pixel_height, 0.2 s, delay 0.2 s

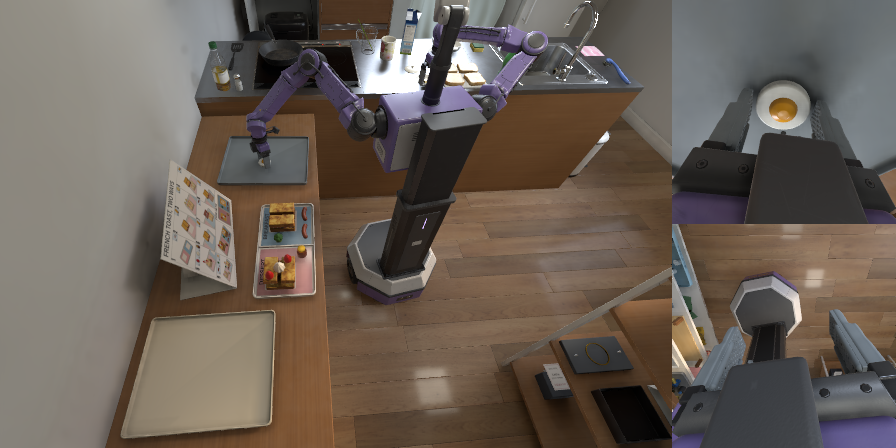R 457 766 1403, 0 100 0, 97 0 25, 94. L -315 1024 1129, 0 100 0, -52 0 85, 65. Base. Camera 1044, 2 80 60, 100 -2 0

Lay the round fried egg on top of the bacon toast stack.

R430080278 L263160019500500500496 B500500500
